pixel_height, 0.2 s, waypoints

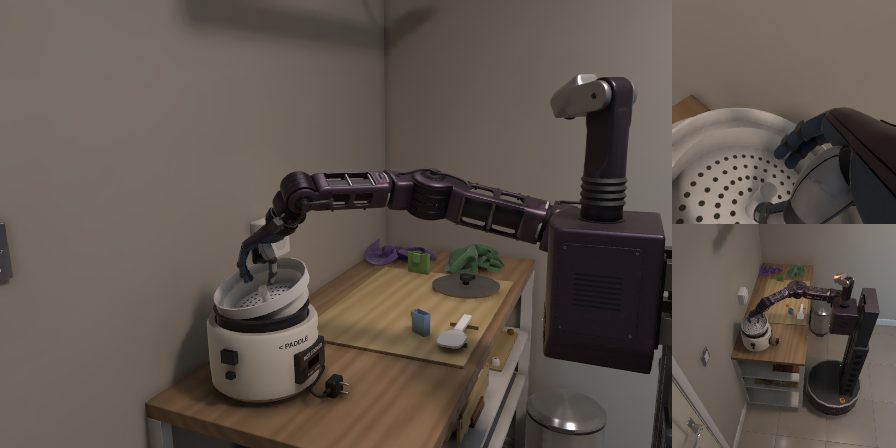R -164 360 1104, 1 100 1, -90 1 44, 40, tips 12 13 104, 20 66 105, 5 65 105, -9 34 55, -18 33 50. Base. Camera 588, -1 22 97, 100 3 0

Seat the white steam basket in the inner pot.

R258278226504499493501t500500500i500500500m500500500r500500499l500500500 B500500500
